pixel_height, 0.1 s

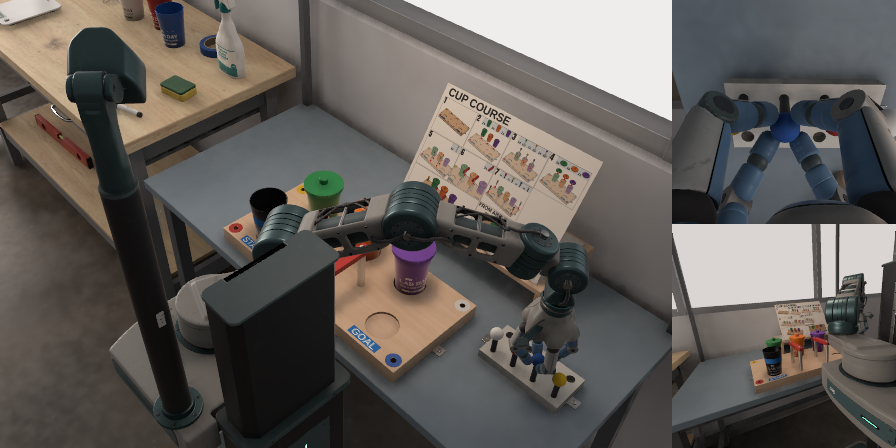R 406 1169 869, 0 100 0, 4 0 100, 22, tips 0 -20 157, 22 0 157, 0 21 157, -20 0 157. Base. Camera 1226, 0 68 74, 100 0 0

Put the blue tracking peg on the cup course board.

R537352079500500500485t500509496i487500493m500486493r514500493 B500500500
